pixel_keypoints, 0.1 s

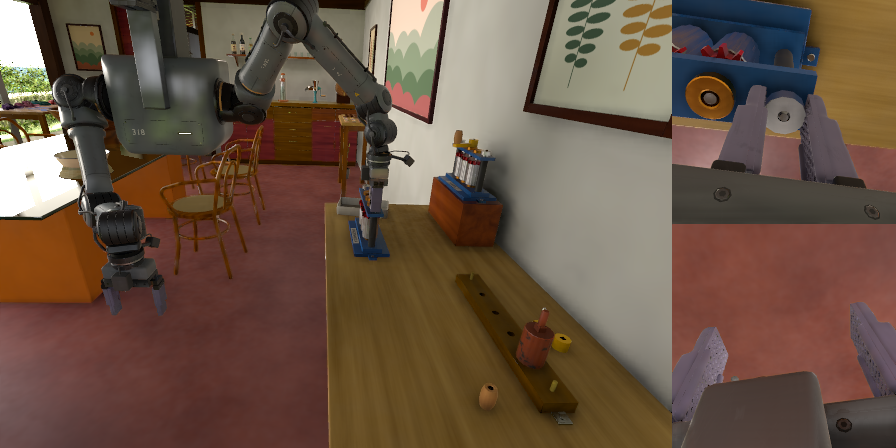R -464 198 808, -4 92 40, -100 -2 -4, 94. L 114 -54 1000, -3 92 40, -1 40 -92, 27. Base. Camera 1303, 4 -92 -40

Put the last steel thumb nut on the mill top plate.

R293557499 L541410501536473508540468494 B500500500
